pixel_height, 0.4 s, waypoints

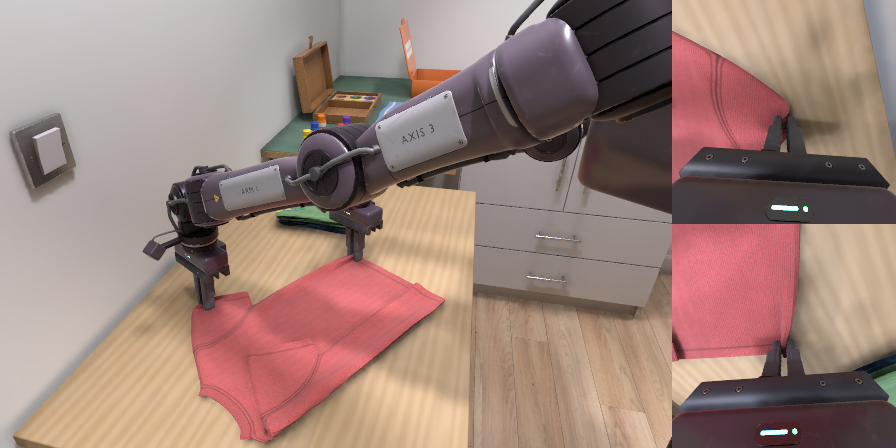R 33 580 861, -1 100 -7, -71 4 71, 8. L -254 580 708, -3 100 -9, -71 4 71, 7. Base. Camera 595, -1 51 86, 100 1 0

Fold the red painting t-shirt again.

R354253013500500500501 L206302009500500500495
